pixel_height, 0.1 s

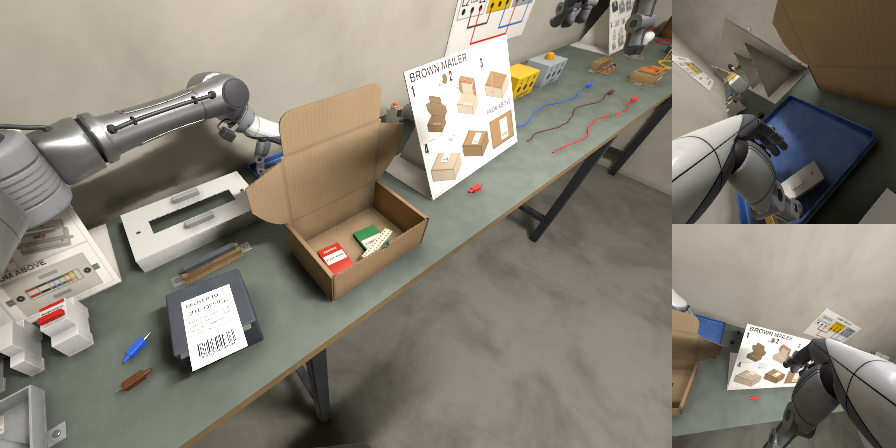R 330 107 445, 0 100 0, -9 0 100, 104, tips 9 -10 133, 25 112 135, 7 113 135, -11 113 131. L -138 457 615, 0 100 0, -92 0 -39, 73, tips 11 -7 134, 25 -97 136, 7 -95 135, -11 -96 131. Base. Camera 506, 0 73 69, 100 0 0

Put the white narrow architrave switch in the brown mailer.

R593026400500500500500 L279174037500499500483t502490500i500510500m500511500r500510500 B500500500
